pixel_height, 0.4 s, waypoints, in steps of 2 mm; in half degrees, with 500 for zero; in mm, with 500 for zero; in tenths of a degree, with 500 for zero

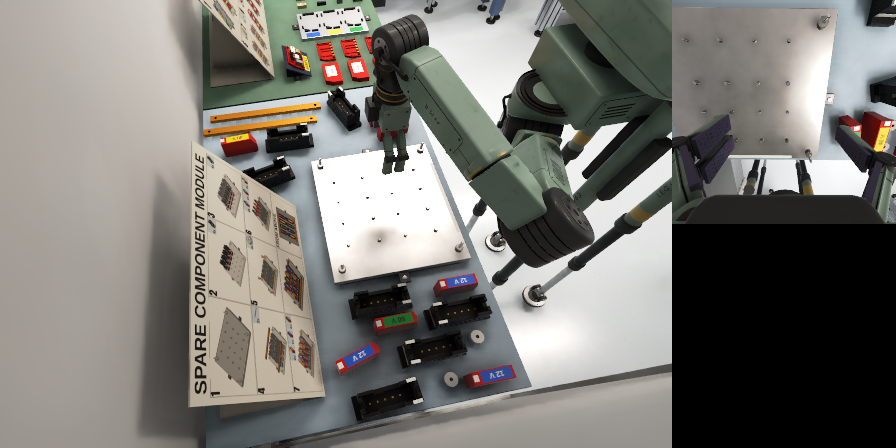R 96 607 530, 0 100 0, -19 0 98, 120. Base. Camera 1596, -1 87 49, 100 2 0

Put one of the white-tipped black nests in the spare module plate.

R384147495500500500500 B509495499
